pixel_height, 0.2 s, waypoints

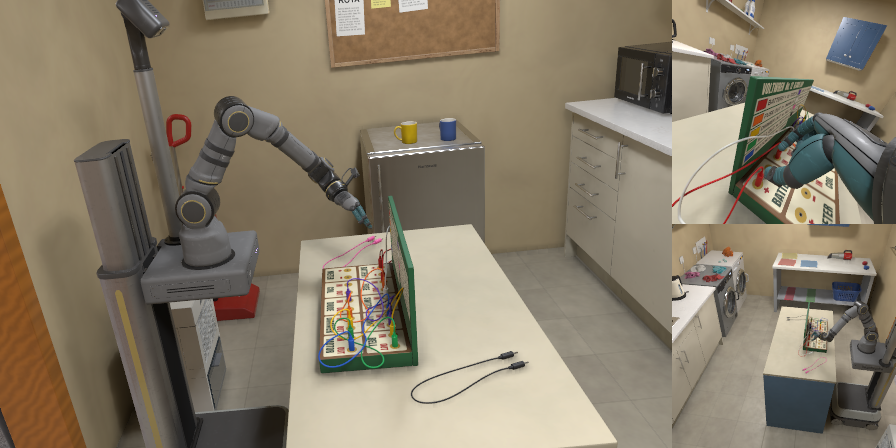R 32 597 1475, 52 85 -13, 12 -22 -97, 16, tips 13 19 105, 13 60 105, 5 37 62. Base. Camera 756, -3 37 93, 100 9 0

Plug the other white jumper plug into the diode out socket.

R367224154473489537499t500500500i500500500m500500500 B500500500
